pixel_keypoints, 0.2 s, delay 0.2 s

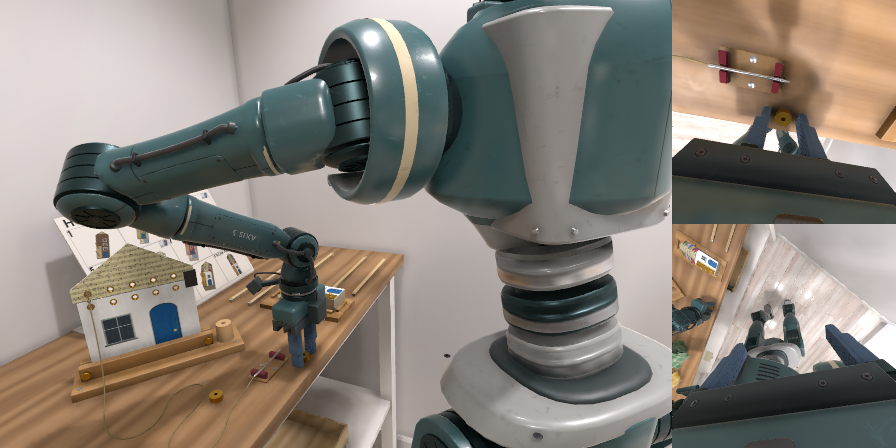R 286 -251 681, 5 96 27, 94 -14 31, 110. L -59 240 716, 5 96 27, 44 -27 86, 36. Base. Camera 438, -5 -96 -27

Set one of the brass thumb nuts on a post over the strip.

L463603500472684487463699514 B500500500
